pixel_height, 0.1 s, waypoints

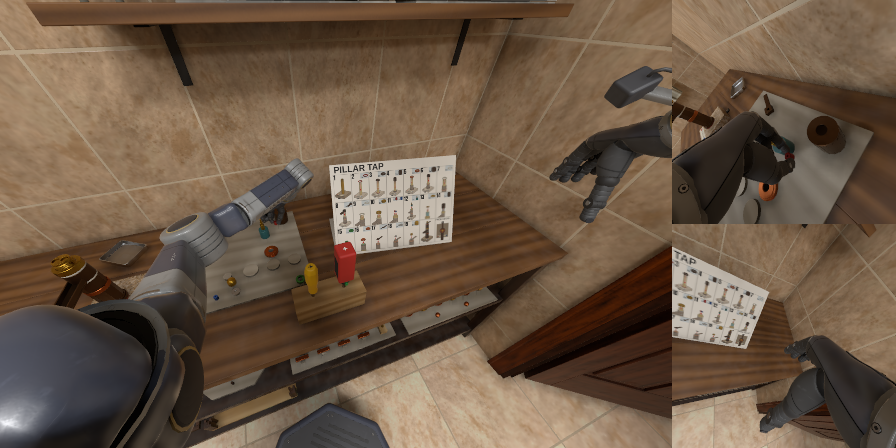R 402 227 310, 0 100 0, 31 0 95, 96, tips 15 -12 123, 21 106 124, 4 106 125, -13 107 122, -28 104 102. L -217 543 576, 0 100 0, 99 0 -15, 1, tips 15 -35 124, 16 -58 125, 6 -44 67, -10 -40 59, -21 -39 54. Base. Head 18 44. Camera 615, 0 70 72, 100 0 0

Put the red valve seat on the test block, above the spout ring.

R572192388500500500500 L271216098500518500499t501493498i501506498m500500499r500499499l500499499 B500500499 E497501
